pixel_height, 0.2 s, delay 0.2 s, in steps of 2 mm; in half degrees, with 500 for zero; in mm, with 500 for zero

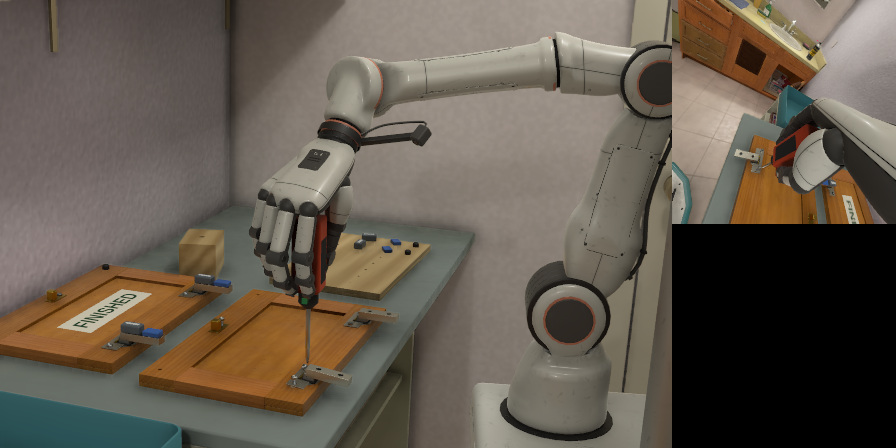R -19 429 1275, -2 100 -1, -56 -2 -83, 35, tips 8 39 175, 30 91 178, 7 99 179, -17 87 173, -40 90 155. Camera 1391, 1 26 96, 100 -3 0

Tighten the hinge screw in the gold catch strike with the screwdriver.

R313269487500500500485t507535489i499478492m500484495
